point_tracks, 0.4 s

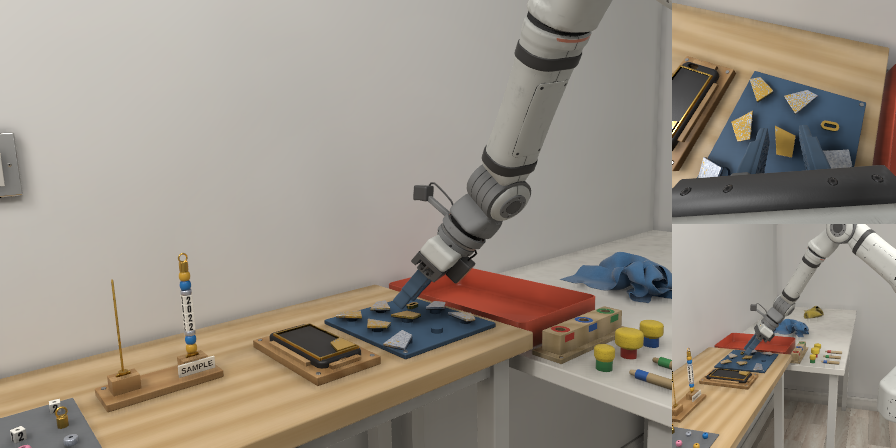R 115 114 915, -52 73 45, 50 -16 85, 35. Camera 320, -5 -98 -17
0: (453.0, 241.0, 0.862)
1: (400.0, 299.4, 0.892)
2: (413.6, 290.1, 0.939)

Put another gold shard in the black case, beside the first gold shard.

0: (448.0, 251.4, 0.869)
1: (395.4, 308.8, 0.899)
2: (409.1, 299.0, 0.946)
